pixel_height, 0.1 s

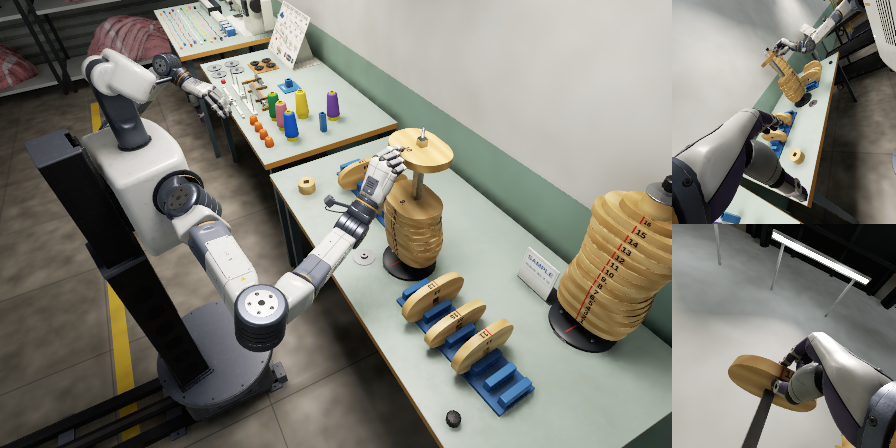R 125 574 834, 73 -2 68, -2 -100 0, 7, tips 17 32 125, 17 63 126, 7 45 63, -10 43 56, -22 41 51. L -459 664 1252, 30 94 -17, -82 34 46, 96, tips 15 12 123, 21 -106 124, 4 -106 125, -13 -107 122, -28 -104 102. Base. Camera 998, -4 69 72, 100 6 0

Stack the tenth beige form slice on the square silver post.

R398170379500500500493t502522493i502479492m500500500r500500500l501500500 L212116334 B500500500
